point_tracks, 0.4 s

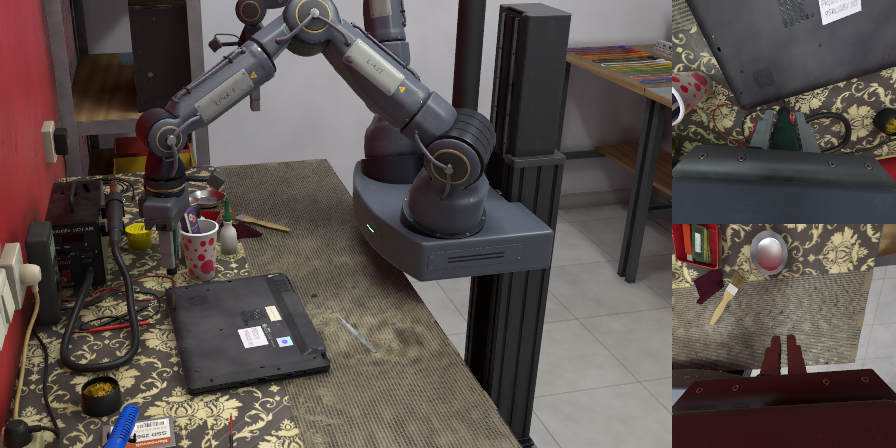R -191 -280 1887, -1 91 40, -24 -39 89, 8. L -285 57 1385, -1 91 41, -9 40 -91, 26. Base. Camera 747, 1 -91 -41
0: (252.3, 53.1, 1.838)
1: (255.0, 105.6, 1.874)
2: (253.3, 102.5, 1.899)
10: (165.1, 191.2, 1.337)
11: (166.6, 261.7, 1.364)
12: (174.0, 249.9, 1.406)
base: (0.000, 0.000, 0.000)

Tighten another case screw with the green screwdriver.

0: (252.4, 53.1, 1.838)
1: (255.1, 105.6, 1.874)
2: (253.3, 102.4, 1.899)
10: (165.5, 193.9, 1.339)
11: (169.0, 260.8, 1.379)
12: (173.0, 255.7, 1.397)
